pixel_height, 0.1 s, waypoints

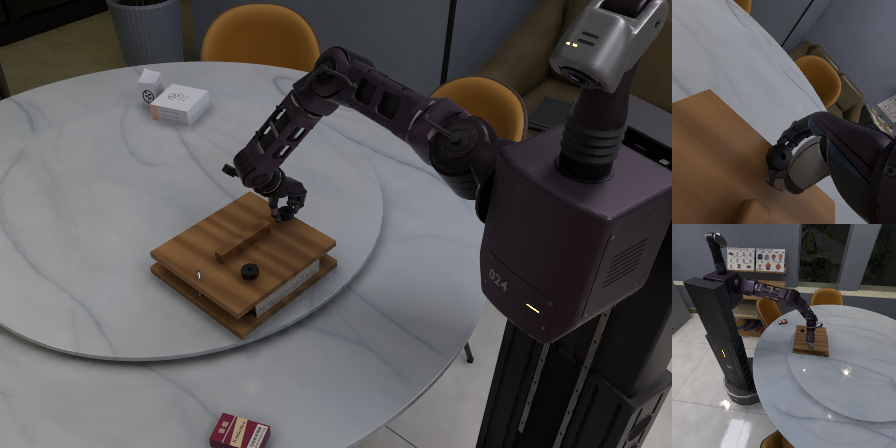R -93 932 1177, 0 100 0, 62 0 78, 34, tips 12 17 104, 19 63 105, 4 62 105, -8 36 47, -18 36 43. Base. Camera 1020, 1 63 77, 100 -2 0

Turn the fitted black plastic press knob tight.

R284211089500474500514t500492500i500508500m501507500r500499502l500499502 B500500500
